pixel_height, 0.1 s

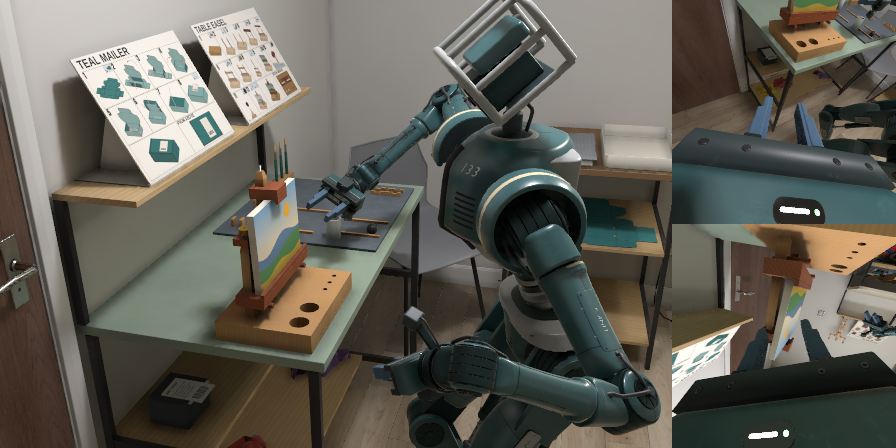R -58 660 1632, -58 12 -80, 77 42 -49, 46. L 70 668 967, -48 48 73, 83 1 55, 32. Base. Camera 835, -1 39 92, 100 3 0

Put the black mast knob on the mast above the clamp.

R321210165514497486500 L390367167 B500500500
